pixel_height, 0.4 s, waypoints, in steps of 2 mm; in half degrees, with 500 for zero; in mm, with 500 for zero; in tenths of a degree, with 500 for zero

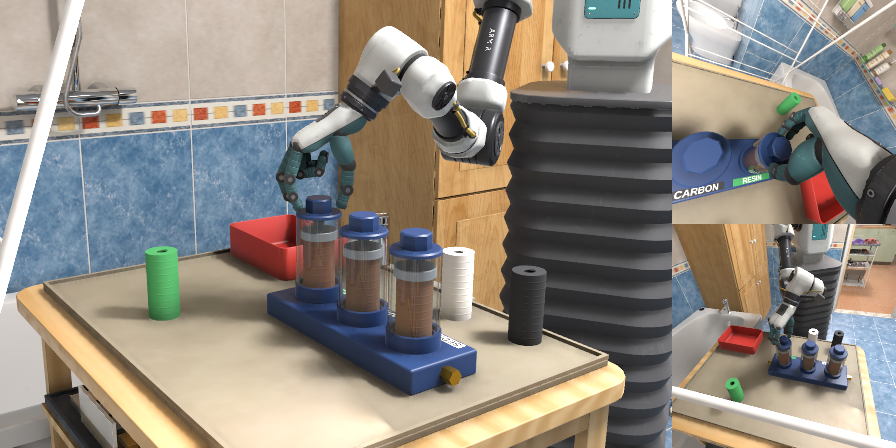R -23 254 1108, 0 100 -1, -100 0 -7, 47, tips 15 16 125, 24 77 125, 6 78 125, -10 40 66, -22 39 60. Base. Camera 1244, 0 25 97, 100 0 0

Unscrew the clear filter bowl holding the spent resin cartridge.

R318200494501577499484t500509500i500492500m500491500r500500500l500500499 B500500500
